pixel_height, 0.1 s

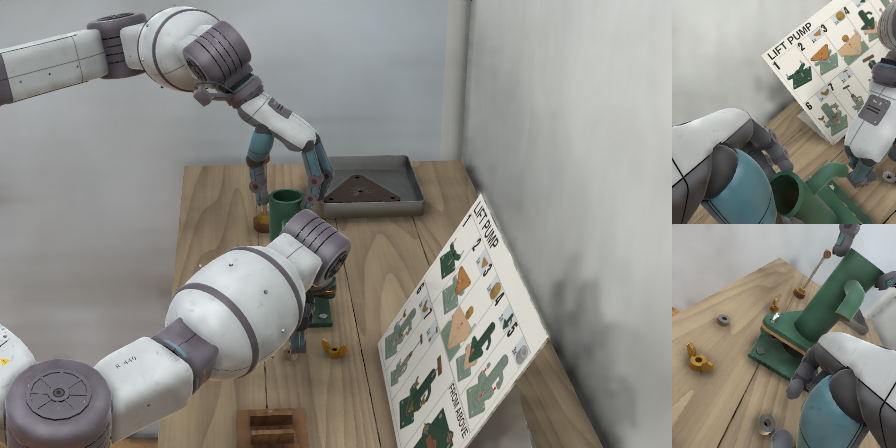R -50 907 1509, 0 100 4, -4 -4 100, 24, tips 24 27 133, 25 89 135, 9 54 93. L -71 734 1661, -1 100 -3, -99 0 15, 53, tips 22 -20 154, 35 -93 155, 7 -94 155. Base. Camera 944, 0 43 90, 100 -1 0

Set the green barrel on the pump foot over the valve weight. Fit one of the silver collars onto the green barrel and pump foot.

R296335037t500499500i500500500m500500499 L286188222500500500515t499507500i499490500m501490499 B500500500
